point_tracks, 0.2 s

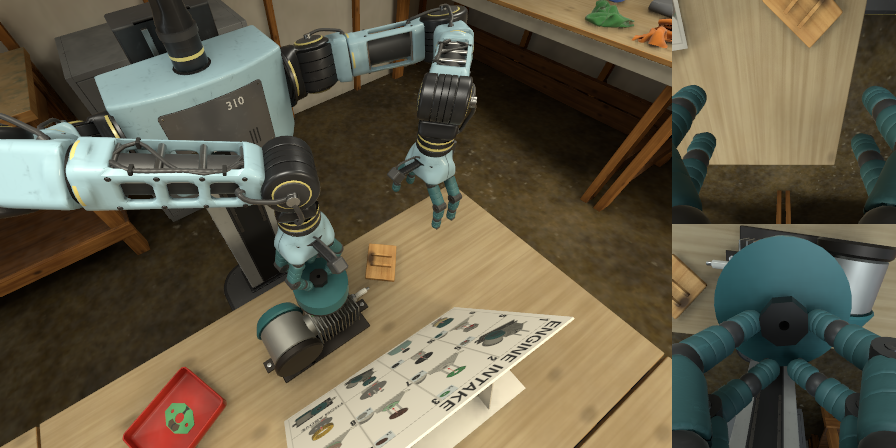R -41 76 565, 6 60 80, -76 55 -35, 27, tips 18 -21 132, 19 22 132, -19 10 128, -19 -11 128. L 171 -49 663, 7 60 79, -54 -65 54, 100, tips 19 58 131, 19 -58 131, -19 -58 131, -19 58 131. Base. Camera 723, -7 -60 -79
0: (300.2, 225.3, 0.470)
1: (321.4, 259.8, 0.573)
2: (299.6, 276.3, 0.557)
3: (0.018, -0.021, 0.132)
4: (0.019, 0.022, 0.132)
5: (-0.019, 0.010, 0.128)
6: (-0.019, -0.011, 0.128)
10: (431.7, 151.3, 0.567)
11: (402.1, 180.7, 0.695)
12: (443.5, 217.7, 0.630)
13: (0.019, 0.058, 0.131)
14: (0.019, -0.058, 0.131)
15: (-0.019, -0.058, 0.131)
16: (-0.019, 0.058, 0.131)
base: (0.000, 0.000, 0.000)

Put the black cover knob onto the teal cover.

0: (299.2, 225.8, 0.470)
1: (321.8, 258.4, 0.576)
2: (297.1, 278.6, 0.555)
3: (0.018, -0.026, 0.132)
4: (0.019, 0.027, 0.132)
5: (-0.019, 0.015, 0.128)
6: (-0.019, -0.016, 0.128)
10: (431.5, 151.5, 0.567)
11: (402.1, 180.8, 0.695)
12: (443.4, 217.8, 0.631)
13: (0.019, 0.059, 0.131)
14: (0.019, -0.059, 0.131)
15: (-0.019, -0.059, 0.131)
16: (-0.019, 0.059, 0.131)
